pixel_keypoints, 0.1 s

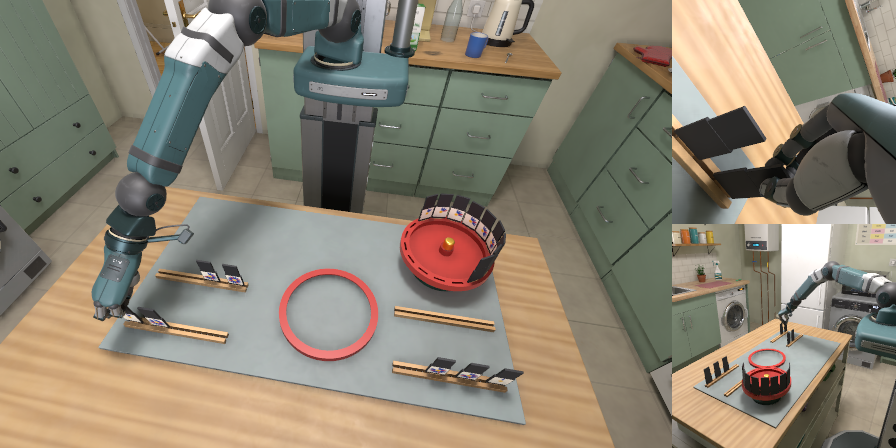R -416 160 634, -38 61 70, -14 71 -69, 3, tips 15 36 124, 21 55 126, 4 53 126. Base. Camera 1479, 5 -69 -72

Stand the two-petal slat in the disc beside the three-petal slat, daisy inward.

R278572490286613488281625494t500501499i500499499m500499499 B500500500
